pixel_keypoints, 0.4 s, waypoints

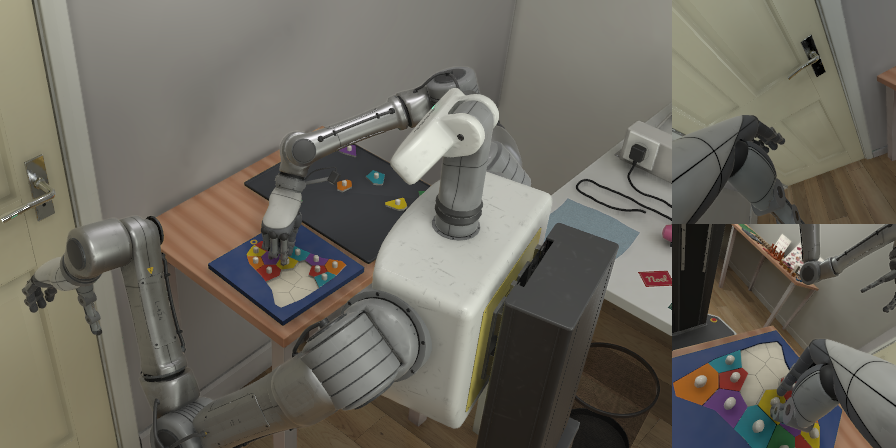R -109 69 1976, -3 78 63, -37 58 -73, 6, tips 15 31 134, 17 61 137, 6 47 77, -11 44 68. L -451 149 1564, -3 78 63, 86 34 -38, 104, tips 9 10 133, 25 -112 135, 6 -113 135, -11 -113 131. Base. Camera 1341, 3 -77 -63

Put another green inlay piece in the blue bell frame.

R468453504471512505464525504t500499500i499508498m500500502r500500503 L226550500264649500211608500 B500500500
